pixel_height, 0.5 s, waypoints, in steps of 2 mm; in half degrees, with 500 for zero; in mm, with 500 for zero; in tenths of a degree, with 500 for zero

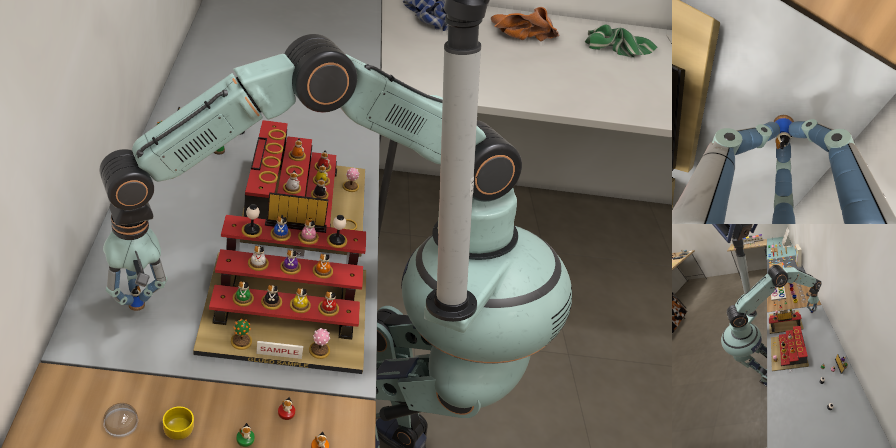R -244 1010 988, 1 100 0, -99 1 14, 14, tips 0 -14 146, 13 8 146, -14 8 146. Base. Camera 1808, 7 63 77, 99 -11 0

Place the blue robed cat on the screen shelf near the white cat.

R166240431501568498486t500511495i486491491m515492491 B500500500
